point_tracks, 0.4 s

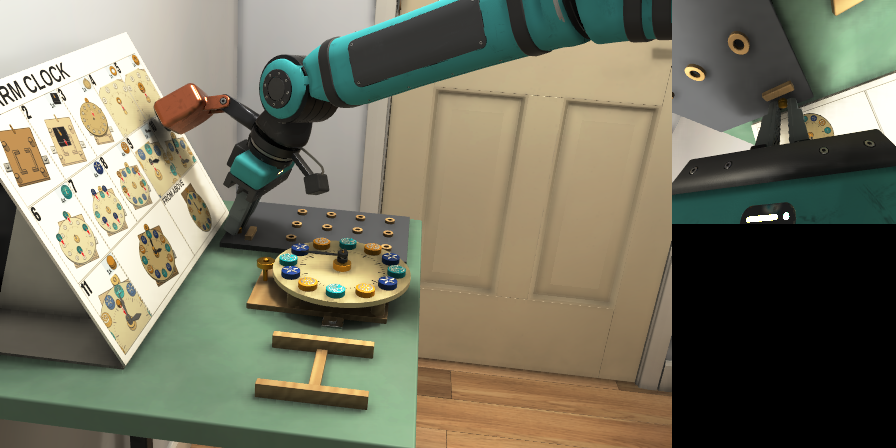R -141 -2 1053, -43 76 48, -37 34 -86, 11. Camera 439, 6 -92 -39
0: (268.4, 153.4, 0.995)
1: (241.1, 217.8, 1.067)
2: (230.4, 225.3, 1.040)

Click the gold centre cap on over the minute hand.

0: (276.2, 140.5, 0.976)
1: (247.0, 207.6, 1.046)
2: (238.0, 213.7, 1.023)
